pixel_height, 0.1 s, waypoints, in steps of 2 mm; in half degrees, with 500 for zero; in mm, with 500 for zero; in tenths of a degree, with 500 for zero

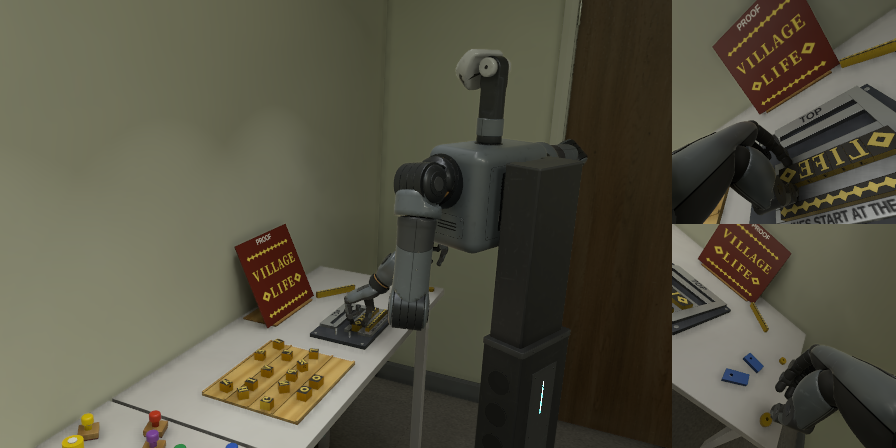R 358 687 2013, -1 100 2, -90 -2 44, 16, tips 17 31 124, 25 63 125, 6 63 125, -13 41 67. L 79 774 1689, -2 100 0, 98 2 -19, 12, tips 16 -26 124, 25 -64 125, 6 -45 64, -14 -43 56. Base. Camera 1613, 1 27 96, 100 -2 0

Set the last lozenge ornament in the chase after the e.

R433260463500500500499t500500500i500500500m500499500r500500498 L356321419500500499504t500503500i500497500m500501500r500501501 B500500500
